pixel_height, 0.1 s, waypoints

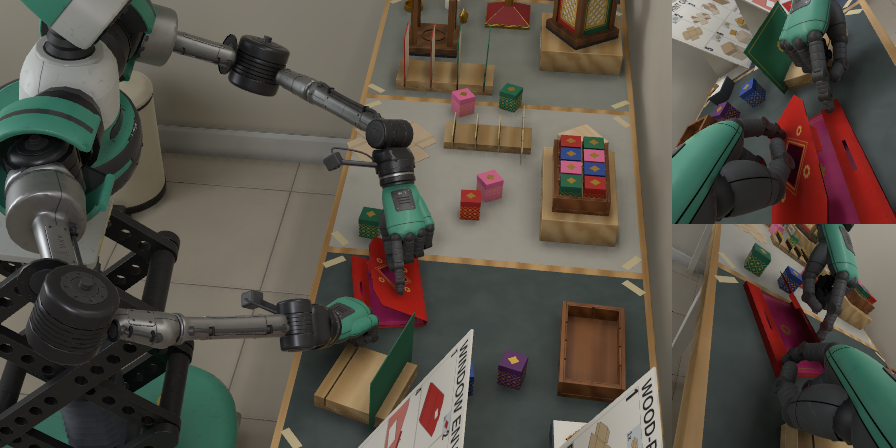R -6 1256 1250, 13 98 17, 57 -21 80, 0, tips 33 78 95, 29 110 122, 6 40 64, -10 37 59, -22 37 54. L 80 1227 1404, 3 99 -14, -21 14 97, 0, tips 32 -78 94, 29 -110 121, 5 -40 64, -10 -38 59, -22 -37 54. Base. Camera 1262, -1 63 78, 100 2 0

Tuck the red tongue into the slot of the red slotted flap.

R348346005501500501500t500499500i500498500m500499500r500500500l500500500 L401270025500500501500t501499500i500500500m500499500r500501500l499500501 B500499500
